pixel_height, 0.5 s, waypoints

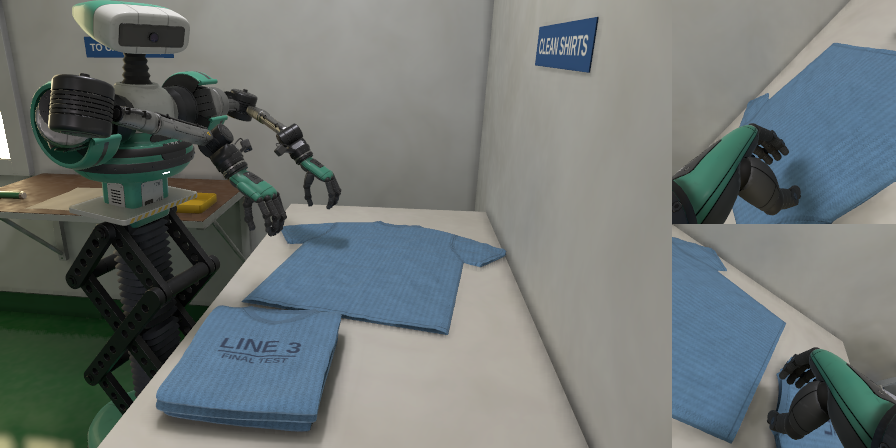R -166 390 1118, 0 100 0, 94 0 -35, 47, tips 15 16 124, 21 78 125, 4 78 125, -12 79 122, -27 80 109. L -48 441 1480, -1 100 -1, -93 0 36, 46, tips 15 -17 124, 21 -78 125, 4 -78 125, -12 -78 122, -27 -80 109. Base. Camera 589, 0 32 95, 100 0 0

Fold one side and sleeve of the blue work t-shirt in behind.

R258268081500496500500t500500500i500500500m500500500r500500500l500500500 L296215063500495500499t500500500i500500500m500500500r500500500
